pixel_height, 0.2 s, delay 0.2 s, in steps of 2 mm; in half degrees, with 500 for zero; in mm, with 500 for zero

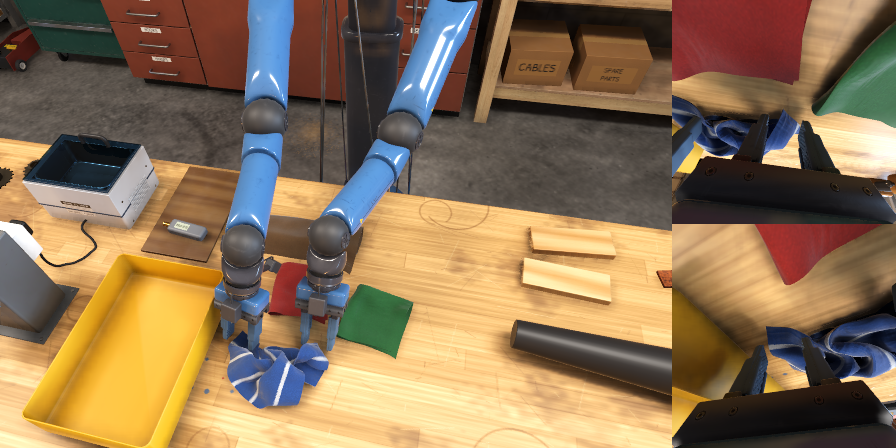R -228 885 424, -16 93 -33, 91 1 -41, 48. L -72 887 416, -14 84 -53, 97 0 -25, 42. Camera 1799, -3 78 62, 100 4 0

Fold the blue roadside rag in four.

R241340450499500500500 L317343450500500500500
